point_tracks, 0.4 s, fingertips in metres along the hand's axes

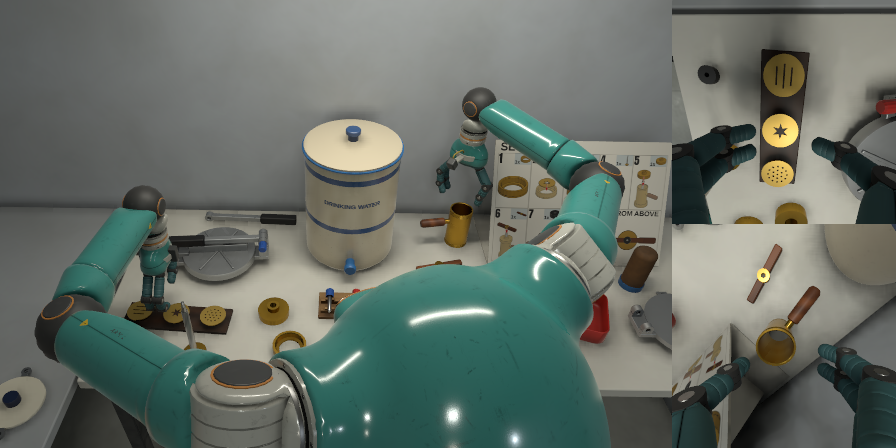R 304 -76 1289, -1 77 64, -75 -42 50, 74, tips 0 -46 146, 12 45 147, -12 45 147. L -357 146 1119, -3 77 63, 6 -63 77, 55, tips 0 37 135, 12 -36 136, -12 -36 136. Base. Camera 906, 1 -77 -64
0: (469.0, 149.3, 1.213)
1: (477.7, 199.7, 1.266)
2: (443.8, 184.3, 1.313)
3 thumb: (0.000, -0.046, 0.146)
4 index: (0.012, 0.045, 0.147)
5 middle: (-0.012, 0.045, 0.147)
10: (154.9, 250.3, 1.043)
11: (171.0, 279.8, 1.148)
12: (160.0, 306.0, 1.090)
13 thumb: (0.000, 0.037, 0.135)
14 index: (0.012, -0.036, 0.136)
15 middle: (-0.012, -0.036, 0.136)
base: (0.000, 0.000, 0.000)

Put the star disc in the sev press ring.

0: (469.0, 149.2, 1.213)
1: (477.6, 199.6, 1.266)
2: (443.8, 184.3, 1.313)
3 thumb: (0.000, -0.047, 0.146)
10: (158.4, 255.5, 1.048)
11: (174.2, 284.3, 1.153)
12: (163.3, 310.7, 1.095)
